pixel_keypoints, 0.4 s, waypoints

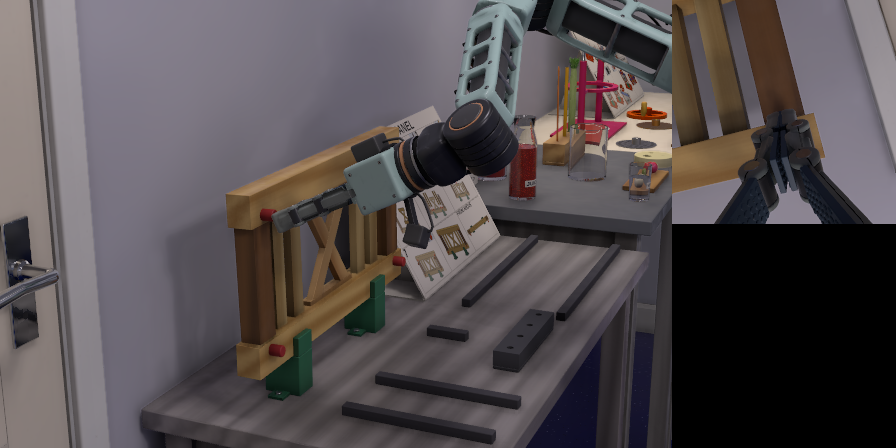R -59 -7 1415, -80 33 50, -44 25 -86, 0. Base. Camera 1419, -2 -96 -28

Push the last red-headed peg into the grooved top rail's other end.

R532445498464487506448499492 B501500499
